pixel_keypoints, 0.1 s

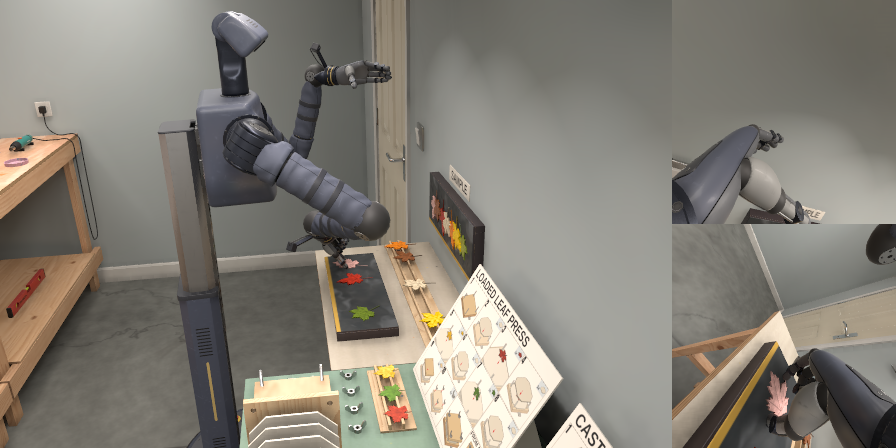R 20 113 1904, 54 74 39, -15 -37 92, 35, tips 15 12 124, 14 81 125, 6 44 74, -10 40 66, -21 39 59. L 106 -448 1861, 45 50 -74, -86 47 -20, 96, tips 15 12 123, 21 -106 124, 4 -106 125, -13 -107 122, -28 -104 102. Camera 857, -5 -93 -37

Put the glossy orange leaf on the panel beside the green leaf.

R484504498507553495504540500t500500500i500500500m500500499r500500499l500500500
